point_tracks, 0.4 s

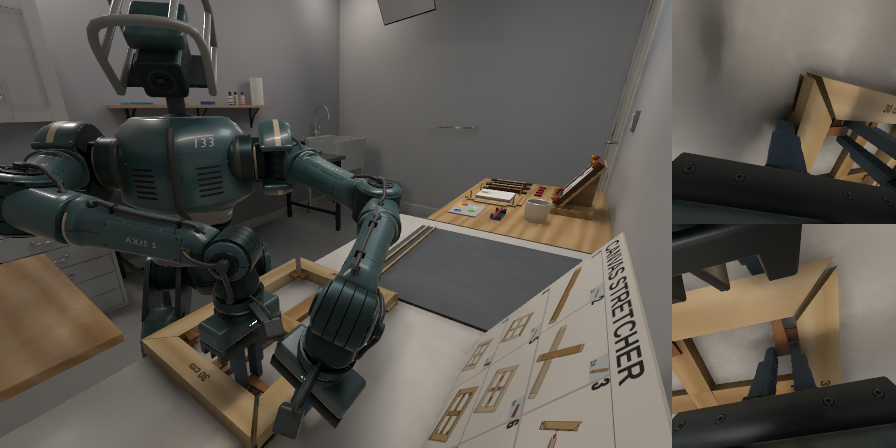R -136 233 489, 0 94 35, -56 29 -78, 18. L -52 261 440, -29 80 52, -76 -53 38, 0. Base. Camera 422, 0 -94 -35
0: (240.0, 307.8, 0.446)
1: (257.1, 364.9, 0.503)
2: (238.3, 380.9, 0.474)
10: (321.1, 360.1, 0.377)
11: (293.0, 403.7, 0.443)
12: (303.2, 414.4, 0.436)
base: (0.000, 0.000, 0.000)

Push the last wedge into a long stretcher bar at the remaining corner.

0: (240.3, 307.5, 0.446)
1: (261.2, 362.5, 0.507)
2: (234.9, 384.8, 0.466)
10: (319.5, 359.9, 0.377)
11: (291.4, 403.0, 0.444)
12: (301.5, 413.7, 0.437)
